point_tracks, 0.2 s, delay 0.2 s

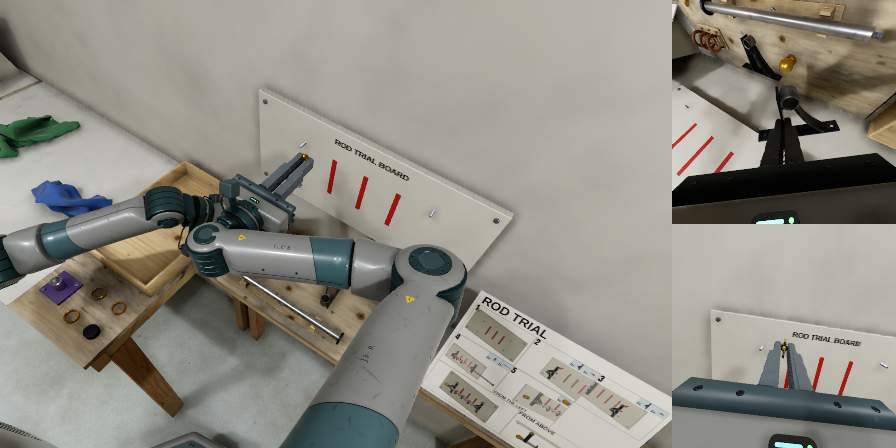R -66 -123 760, 52 -64 57, 85 48 -23, 12. L -177 -4 960, 65 11 75, -76 0 65, 4. Base. Camera 951, 14 -60 -79
0: (265.1, 197.6, 0.692)
1: (295.7, 158.3, 0.764)
2: (308.9, 165.5, 0.757)
10: (224.1, 215.1, 0.870)
11: (262.2, 221.3, 0.968)
12: (268.2, 221.3, 0.953)
base: (0.000, 0.000, 0.000)

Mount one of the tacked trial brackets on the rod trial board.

0: (265.1, 197.6, 0.691)
1: (296.8, 159.0, 0.763)
2: (307.9, 165.0, 0.757)
10: (219.0, 198.8, 0.846)
11: (267.4, 205.9, 0.919)
12: (270.8, 203.5, 0.903)
